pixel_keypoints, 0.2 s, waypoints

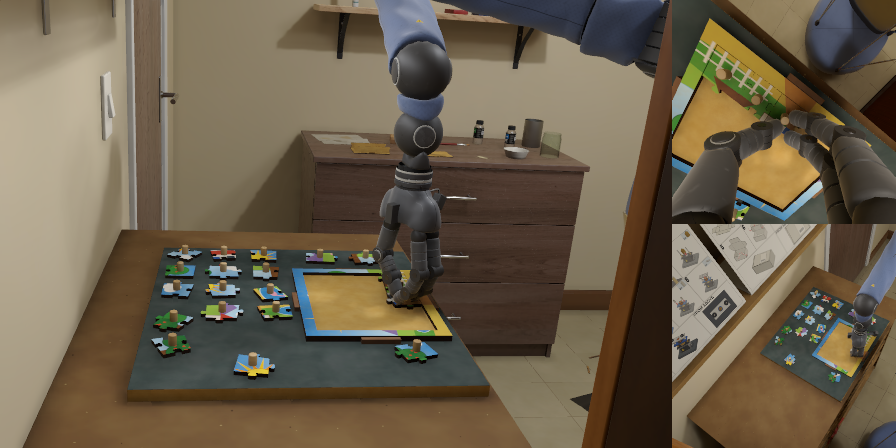R 110 108 1208, -7 95 30, 66 27 -70, 3, tips 0 -12 176, 15 15 178, -15 11 178. Base. Camera 510, 7 -95 -30

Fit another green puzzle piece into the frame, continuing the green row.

R572493500557591503571600498t500495500i500505500m500505500
